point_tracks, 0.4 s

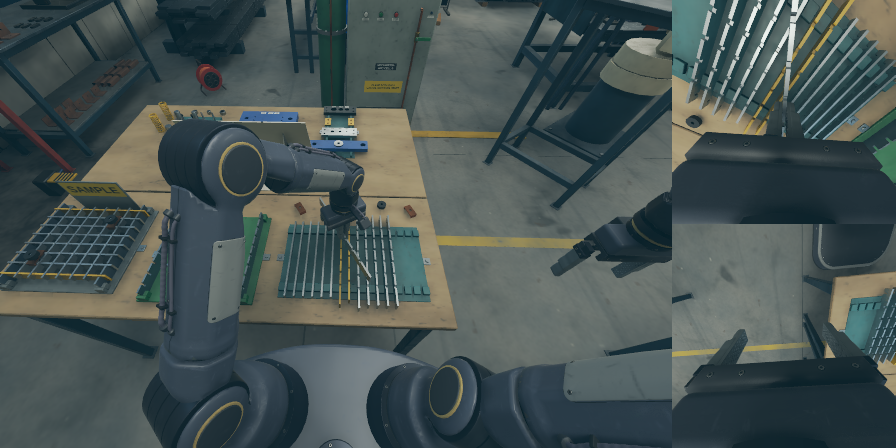R 497 90 511, 0 60 80, -100 -2 2, 110. L 19 27 752, 0 60 80, -89 37 -27, 5. Base. Camera 722, 0 -60 -80
0: (647.6, 234.3, 0.415)
1: (622.5, 269.8, 0.510)
2: (555.1, 268.1, 0.512)
10: (342.4, 205.2, 0.656)
11: (337.8, 234.0, 0.748)
12: (345.4, 230.8, 0.755)
base: (0.000, 0.000, 0.000)

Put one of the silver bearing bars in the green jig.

0: (647.6, 234.3, 0.415)
1: (622.7, 269.8, 0.509)
2: (555.1, 268.1, 0.512)
10: (304.5, 199.7, 0.665)
11: (305.5, 229.2, 0.757)
12: (310.8, 225.5, 0.765)
